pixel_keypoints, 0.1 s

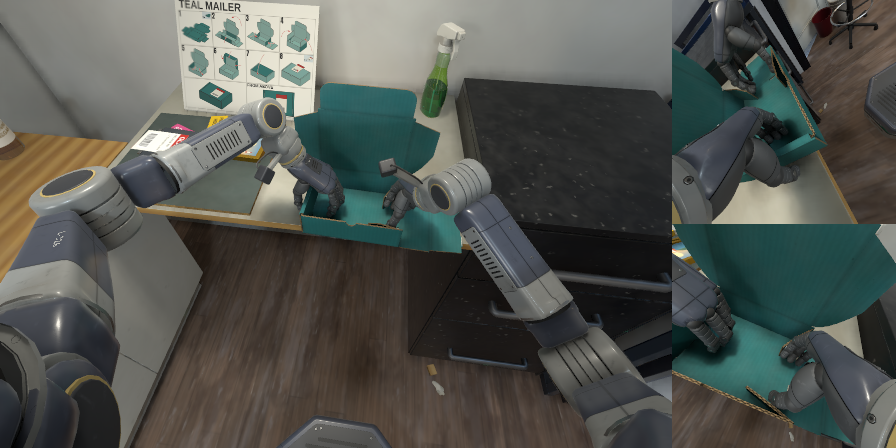R 117 -21 697, -35 59 73, 18 -72 67, 56, tips 14 12 124, 21 83 125, 4 83 125, -12 84 122, -26 83 111. L -47 -37 733, -11 60 79, -99 -15 -2, 52, tips 15 -13 124, 21 -80 125, 5 -80 125, -12 -81 121, -28 -83 109. Base. Head 8 52. Camera 1475, 0 -62 -79

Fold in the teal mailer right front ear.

R577428501547505497550466504t503498501i500501500r500500500l499504498 L482426516463476512490484514t500499500i501501501m500500500r500500500l500501500 B500500500 E500500
